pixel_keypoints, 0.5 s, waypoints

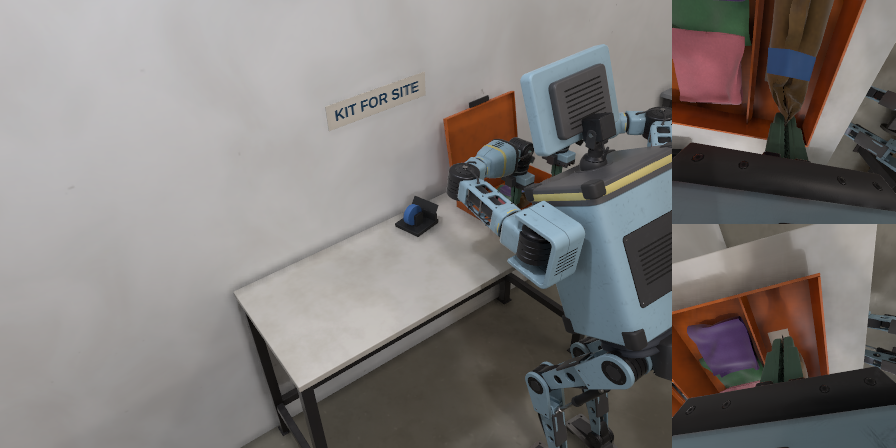R 842 -176 2007, 13 82 56, 52 43 -74, 3. L 658 -87 1921, 12 82 57, 51 44 -74, 3. Base. Camera 1213, -13 -82 -56

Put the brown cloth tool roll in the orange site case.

R719401511714441511719444511 L680434511680478509674472513 B500500500
